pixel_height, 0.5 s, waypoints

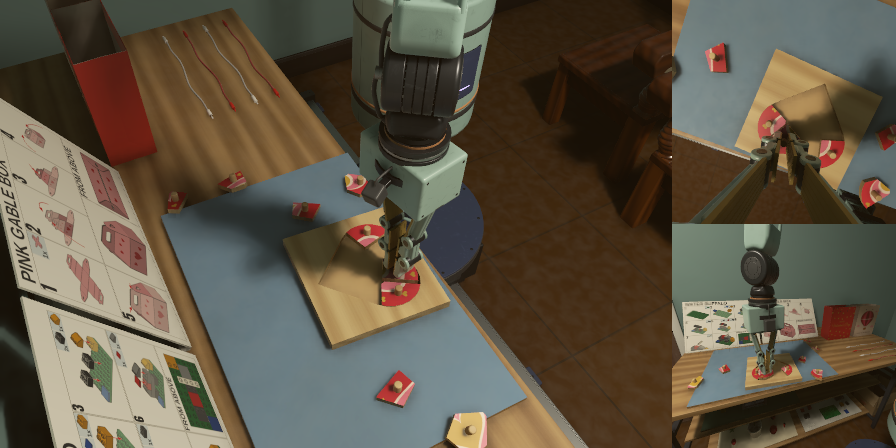R 98 765 583, 0 100 -1, -62 1 78, 10. Base. Camera 827, 0 76 65, 100 0 0

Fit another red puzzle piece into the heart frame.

R400261053500500500510
